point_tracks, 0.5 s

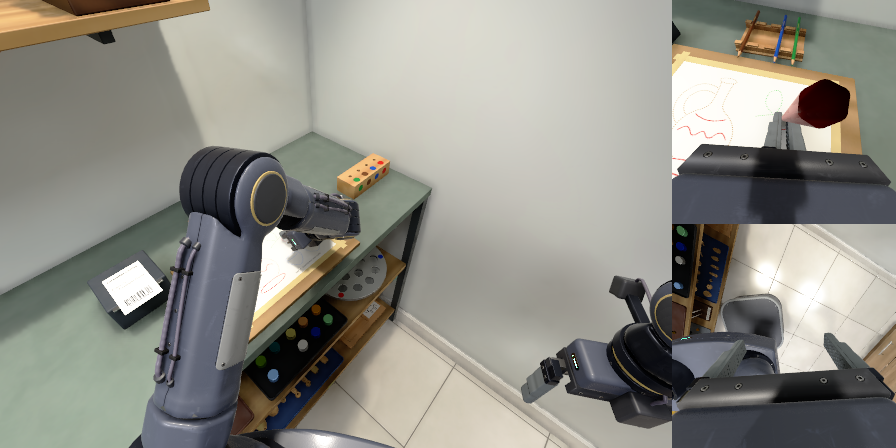R 320 236 416, 0 71 71, 98 14 -14, 110. L -127 23 807, -63 14 76, 57 -59 58, 6. Base. Camera 626, 0 -71 -71
0: (639.4, 366.4, 0.331)
1: (524.9, 390.7, 0.425)
2: (632.3, 412.9, 0.406)
10: (312.6, 225.4, 0.716)
11: (288.7, 228.8, 0.814)
12: (282.1, 234.9, 0.799)
base: (0.000, 0.000, 0.000)

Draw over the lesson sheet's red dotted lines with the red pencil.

0: (638.9, 366.4, 0.331)
1: (524.6, 390.6, 0.426)
2: (632.0, 412.7, 0.407)
10: (313.3, 230.0, 0.709)
11: (288.5, 233.7, 0.806)
12: (283.2, 238.6, 0.794)
